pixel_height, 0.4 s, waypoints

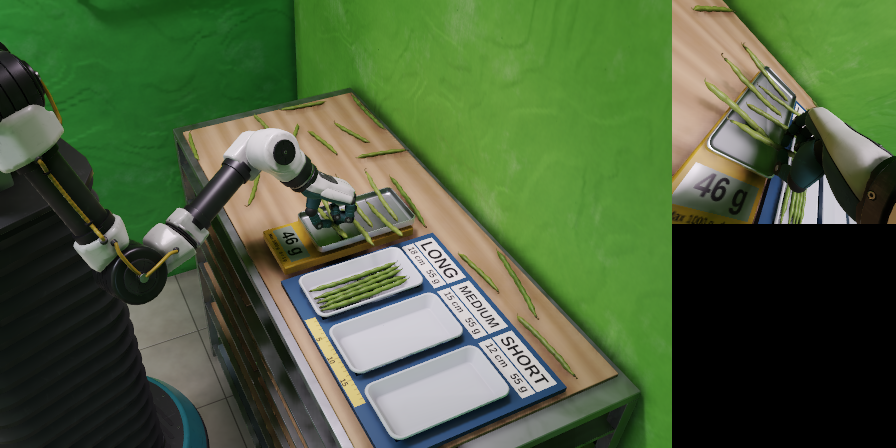R -1 888 1034, 7 99 -15, 93 -1 37, 0, tips 18 35 106, 19 54 108, 7 44 66, -9 41 59, -22 40 54. Base. Camera 966, 0 65 76, 100 0 0

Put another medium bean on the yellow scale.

R333238055499500501500t501503499i500497498m500500500r500500500l500500500 B500500500
